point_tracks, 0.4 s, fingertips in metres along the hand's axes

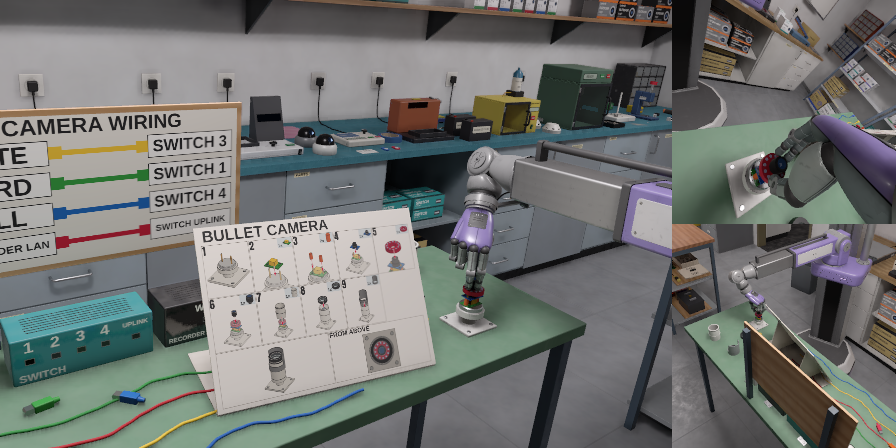R 274 109 1222, -8 93 35, -30 32 -90, 26, tips 15 27 122, 24 68 123, 7 68 123, -8 32 78, -18 32 70. Base. Camera 604, 8 -94 -35
0: (483.6, 221.3, 1.179)
1: (474.8, 273.4, 1.242)
2: (472.5, 282.6, 1.201)
3 thumb: (0.015, 0.027, 0.122)
4 index: (0.024, 0.068, 0.123)
5 middle: (0.007, 0.068, 0.123)
6 ring: (-0.008, 0.032, 0.078)
7 little: (-0.018, 0.032, 0.070)
base: (0.000, 0.000, 0.000)

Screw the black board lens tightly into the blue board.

0: (483.3, 220.4, 1.180)
1: (473.7, 272.7, 1.242)
2: (474.1, 282.2, 1.200)
6 ring: (-0.008, 0.032, 0.077)
7 little: (-0.018, 0.032, 0.071)
